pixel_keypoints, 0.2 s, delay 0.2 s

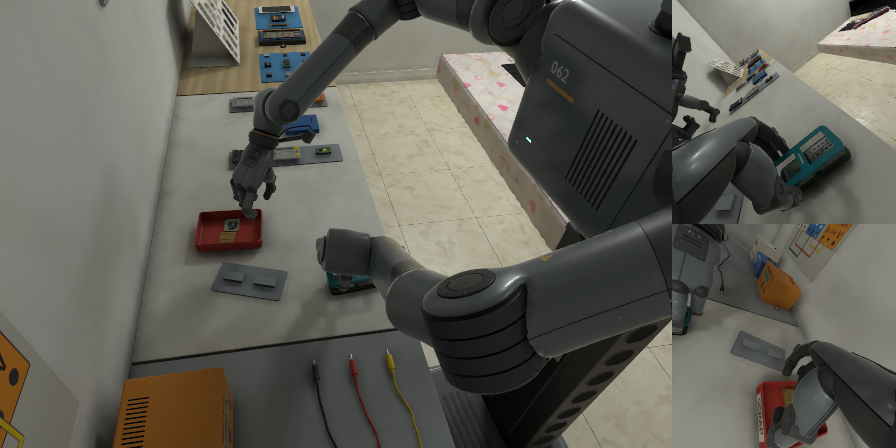R -171 -38 1010, -2 71 70, -50 60 -63, 27, tips 17 16 108, 27 76 109, 6 43 75, -13 40 66. L 8 104 949, 0 70 72, 21 70 -68, 44, tips 17 -16 123, 26 -77 125, 6 -76 125, -13 -41 60. Base. Camera 783, 2 -71 -70

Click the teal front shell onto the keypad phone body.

R417408500430463502415483498t500500500i500500500m500500500r500500500 L507521510506591516501564504t500494500i500502500m500503499r500499499 B500500500
